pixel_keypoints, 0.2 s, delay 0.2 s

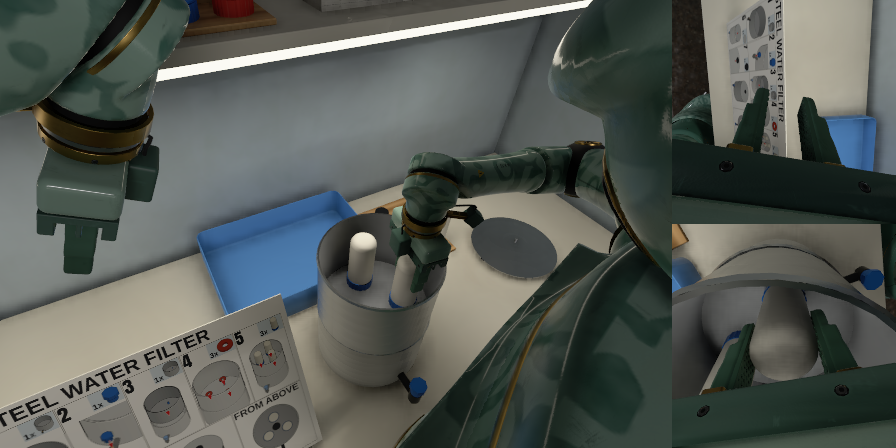R 132 89 709, -3 72 69, 36 66 -66, 48. L -226 18 350, -45 67 59, -26 -73 63, 28. Base. Camera 784, 3 -72 -69

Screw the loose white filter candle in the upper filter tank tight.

R583502499561549504582599493 L257369502 B500500500
